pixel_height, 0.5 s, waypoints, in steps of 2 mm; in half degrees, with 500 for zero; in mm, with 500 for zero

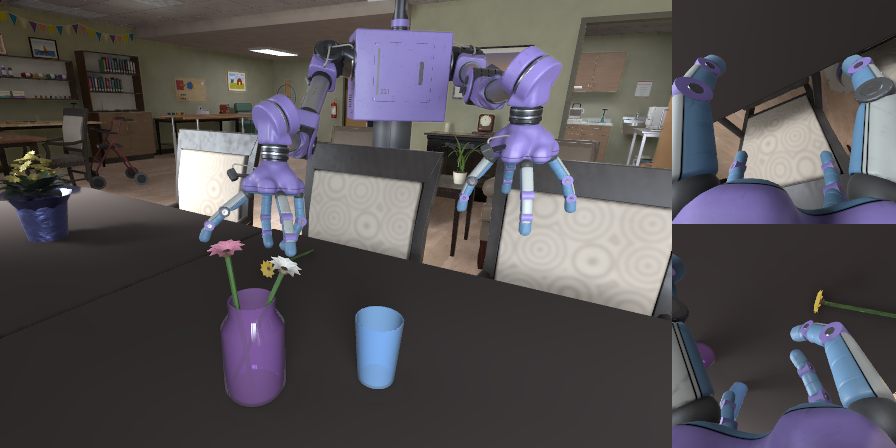R -136 303 796, -4 99 -16, 92 10 39, 149, tips 0 -141 158, 27 0 179, 0 27 179, -140 0 160. L 398 209 814, 11 99 13, -97 7 23, 195, tips 0 110 179, 110 0 179, 0 -110 179, -110 0 179. Camera 1177, 1 31 95, 100 -2 0

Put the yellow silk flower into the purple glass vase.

R269247416540518483501t500499500i500500500m500501501r500500500
